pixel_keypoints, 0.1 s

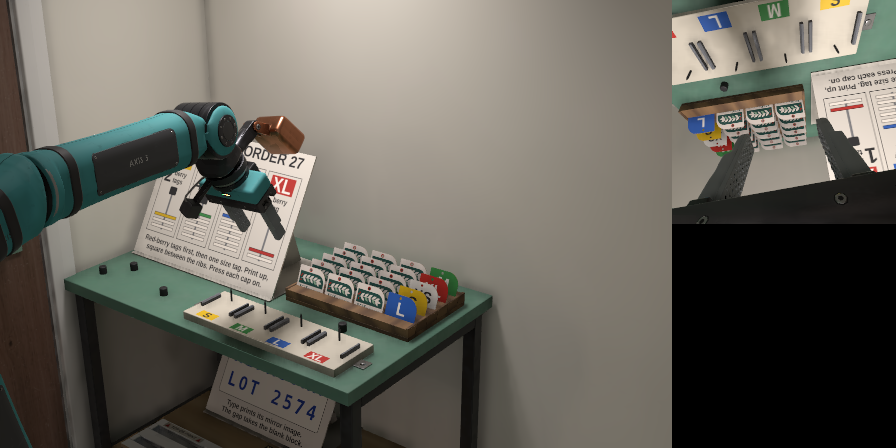R -125 5 1635, 33 65 69, -81 -17 55, 64. Camera 786, -2 -93 -37

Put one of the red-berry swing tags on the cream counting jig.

R416470522471520530432515526
